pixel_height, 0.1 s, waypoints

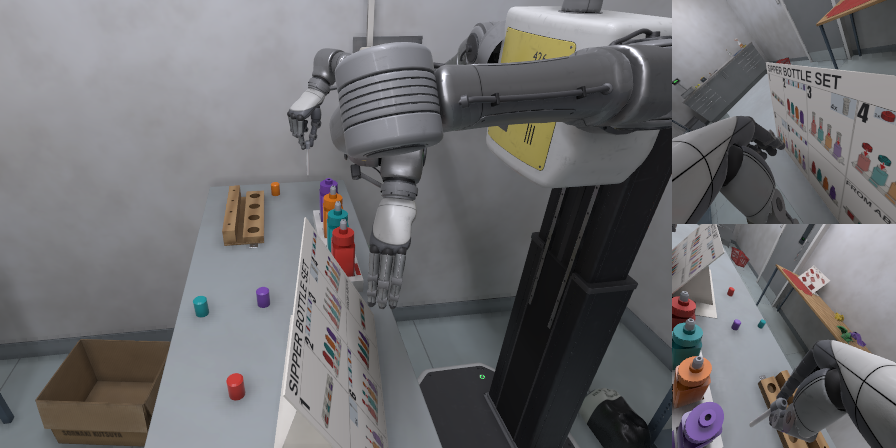R -82 434 1184, -1 100 0, -71 -1 -71, 4, tips 16 36 135, 17 63 136, 7 48 70, -11 46 62. L 85 487 627, 0 100 0, 20 0 98, 104, tips 9 10 133, 25 -112 135, 6 -113 135, -11 -113 131. Base. Camera 696, 0 51 86, 100 -1 0

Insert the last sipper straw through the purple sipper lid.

R327144268498483499497t501509498i501492498m500499500r500499500 L380277209t500500500m500500500r500500500 B500500500
